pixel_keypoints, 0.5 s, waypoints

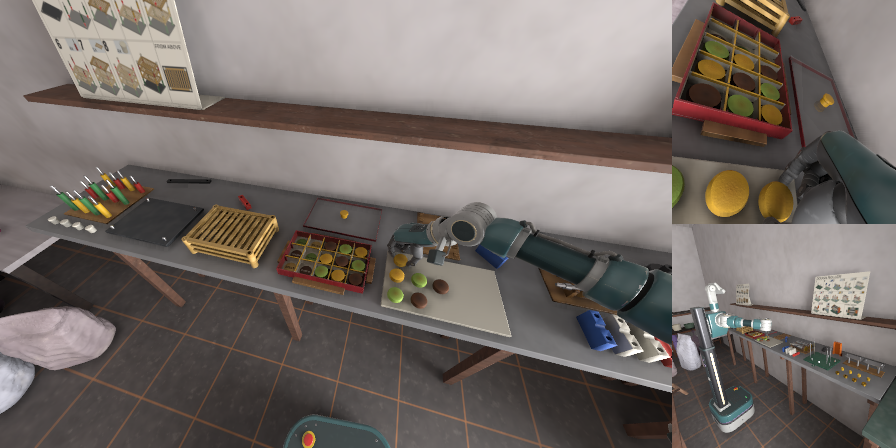R 181 95 626, 1 70 71, -75 -47 47, 20, tips 15 22 124, 15 71 126, 7 44 74, -10 40 66, -21 39 59. Base. Head 9 46. Camera 542, 0 -70 -72

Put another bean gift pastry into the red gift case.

R575501489568550497560543485t501507499i501493499m500500495r500500494l501500496 B500500500
